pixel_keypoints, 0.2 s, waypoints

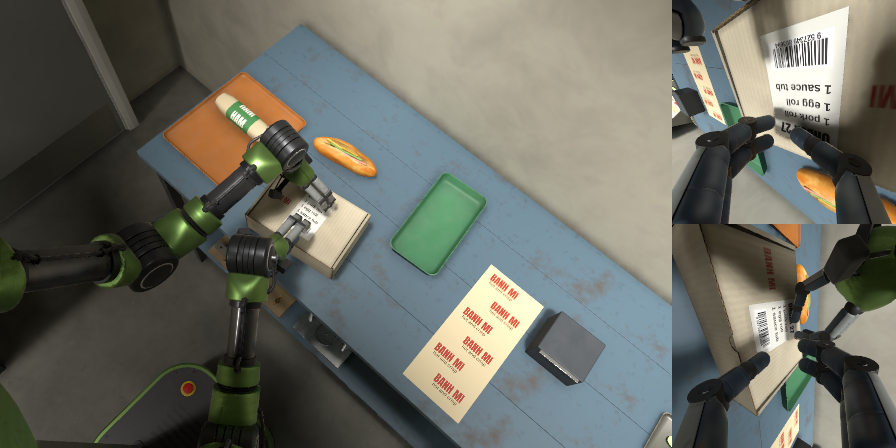R -85 18 1172, 43 -41 81, 38 -73 -57, 30, tips 0 -24 146, 12 23 147, -12 23 146. L -34 -55 1244, 48 57 66, -56 -37 74, 16, tips 0 15 144, 12 -18 146, -12 -18 146. Base. Camera 2071, 8 -39 -92

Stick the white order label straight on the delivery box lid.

R439553490462531495472500487t500492500i500508500m500508500 L453425495475469497485479493t500502501i500500500m500500500 B500500500
